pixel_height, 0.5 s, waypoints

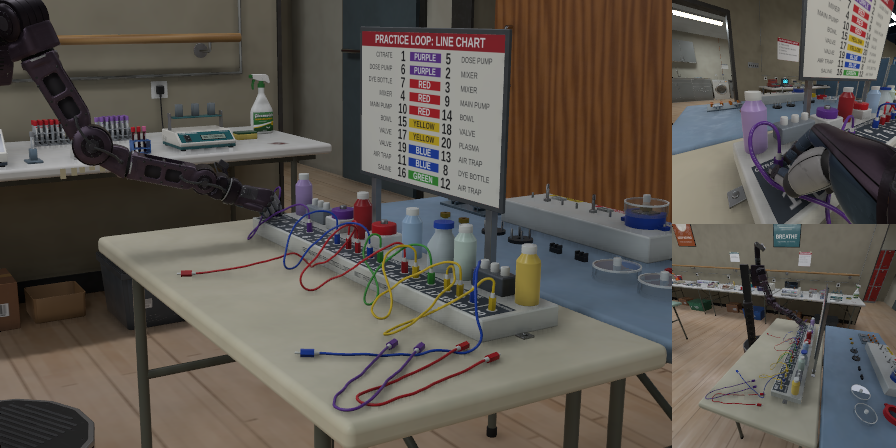R -153 472 2180, 40 72 57, 90 -20 -37, 0, tips 22 38 101, 13 53 107, 5 38 53, -9 36 47, -18 35 43. Base. Camera 526, 0 22 97, 100 0 0

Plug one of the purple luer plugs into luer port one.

R273213050500500502500t496520488i507465482m500499501r501499500l500500500 B500500500
